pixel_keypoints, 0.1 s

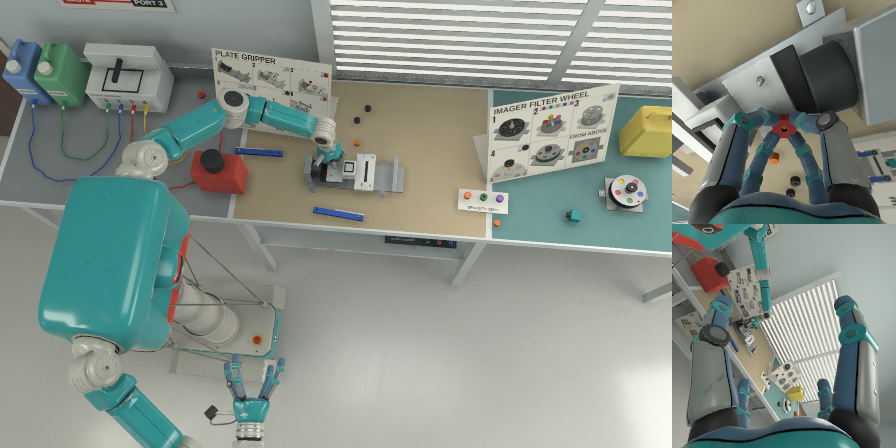R -187 322 1260, 0 -92 40, 91 -17 -39, 126, tips 0 -73 123, 72 0 123, 0 72 123, -72 0 123. L -11 -222 1933, 13 32 94, -96 27 4, 20, tips 0 17 123, 17 0 123, 0 -16 123, -16 0 123. Base. Camera 1814, -6 -33 -94

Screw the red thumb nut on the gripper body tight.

R414791500 L491380497489407497502400497t500502500i502500500m500498500r499500500 B500500500
